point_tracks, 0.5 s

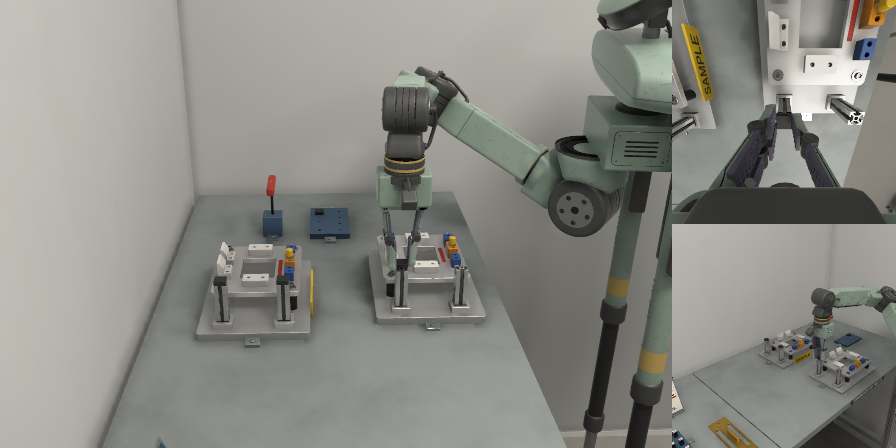R 108 50 1249, 1 91 41, 100 -2 2, 19. Base. Camera 669, -1 -92 -40
0: (402.6, 185.6, 1.201)
1: (388.8, 253.9, 1.249)
2: (412.4, 253.5, 1.250)
base: (0.000, 0.000, 0.000)

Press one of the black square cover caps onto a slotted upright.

0: (402.2, 191.9, 1.205)
1: (394.1, 259.7, 1.253)
2: (406.2, 259.5, 1.254)
